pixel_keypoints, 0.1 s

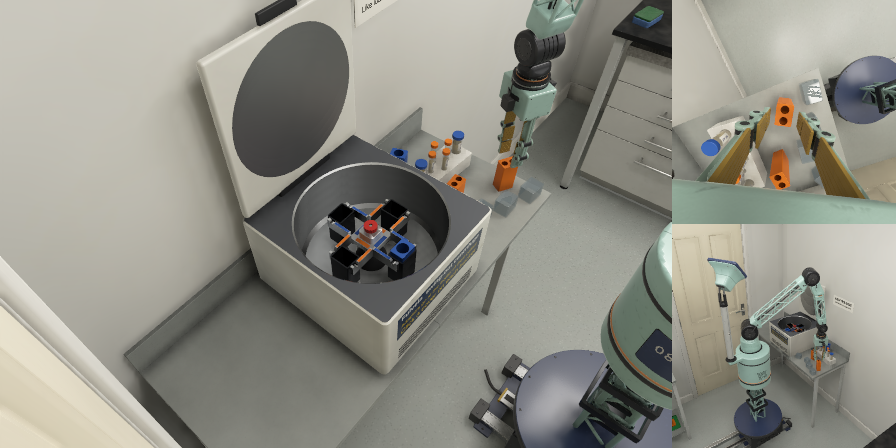R 498 -204 1472, 6 64 76, 32 71 -63, 54. Base. Camera 1167, -6 -64 -77

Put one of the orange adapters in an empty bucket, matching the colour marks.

R681351510665388509679412510 B500500500
